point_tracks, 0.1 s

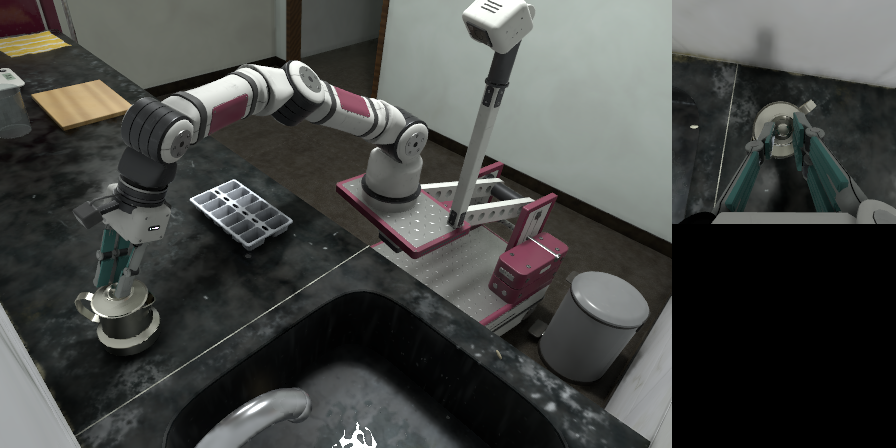R -330 84 698, -39 84 38, -76 -53 38, 23. Camera 659, 7 -77 -63
0: (135.0, 211.5, 0.653)
1: (124.8, 286.9, 0.690)
2: (108.7, 270.7, 0.707)

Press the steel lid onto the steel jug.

0: (135.2, 208.2, 0.650)
1: (127.5, 287.4, 0.684)
2: (105.3, 265.2, 0.706)
